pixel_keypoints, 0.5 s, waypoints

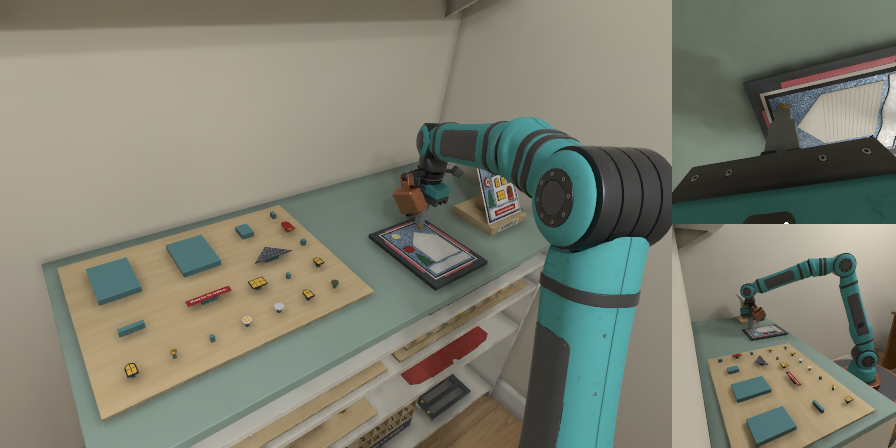R 226 -12 1136, -8 84 54, 58 48 -65, 0. Camera 1417, 8 -83 -55

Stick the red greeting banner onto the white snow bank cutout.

R529445387518503404529518385
